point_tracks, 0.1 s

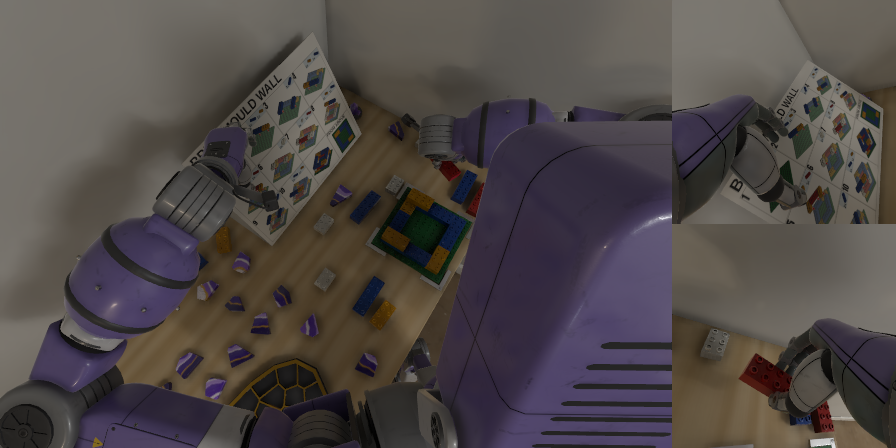R 274 -159 780, 3 35 94, 84 -52 17, 25, tips 15 26 124, 24 67 125, 7 67 125, -10 41 58. L -160 -109 569, 0 10 100, 10 99 -10, 71, tips 15 -4 124, 24 -90 125, 6 -90 126, -10 -40 66. Base. Camera 769, -2 -35 -94
0: (460.3, 129.9, 0.668)
1: (436.5, 164.2, 0.776)
2: (450.5, 155.5, 0.784)
3: (0.015, 0.026, 0.124)
4: (0.024, 0.067, 0.125)
5: (0.007, 0.067, 0.125)
6: (-0.010, 0.041, 0.058)
10: (224.9, 139.8, 0.450)
11: (249.6, 188.0, 0.565)
12: (246.2, 139.9, 0.574)
13: (0.015, -0.004, 0.124)
14: (0.024, -0.090, 0.125)
15: (0.006, -0.090, 0.126)
16: (-0.010, -0.040, 0.066)
base: (0.000, 0.000, 0.000)

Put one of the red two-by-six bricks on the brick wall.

0: (454.5, 135.9, 0.655)
1: (435.0, 169.9, 0.764)
2: (441.6, 161.6, 0.772)
3: (0.019, 0.062, 0.109)
4: (0.022, 0.050, 0.119)
5: (0.006, 0.049, 0.117)
6: (-0.010, 0.042, 0.056)
10: (225.0, 139.9, 0.450)
11: (249.6, 188.1, 0.565)
12: (246.2, 140.0, 0.574)
15: (0.006, -0.091, 0.126)
16: (-0.010, -0.041, 0.065)
